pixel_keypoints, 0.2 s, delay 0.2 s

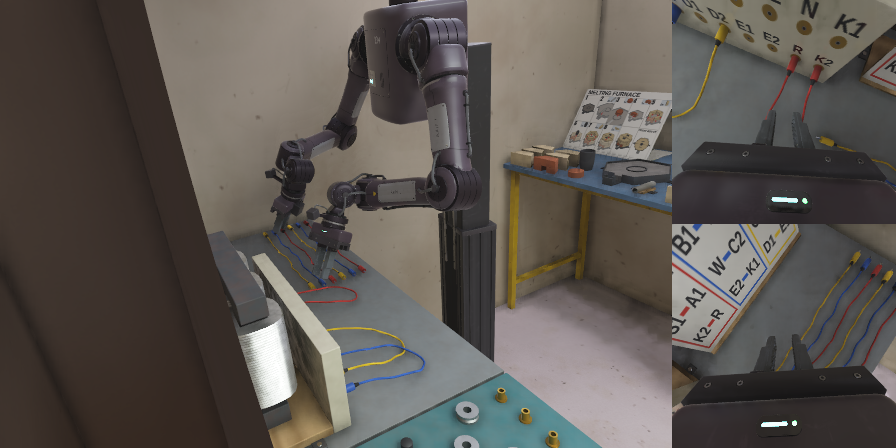R -173 8 1378, -34 75 56, 43 -41 81, 22. L -40 125 1170, -26 96 5, -68 -22 70, 23. Base. Camera 1485, -12 -92 -38

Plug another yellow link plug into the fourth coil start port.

R452456511438506509446497509 L494501510477564509487570509 B510453439
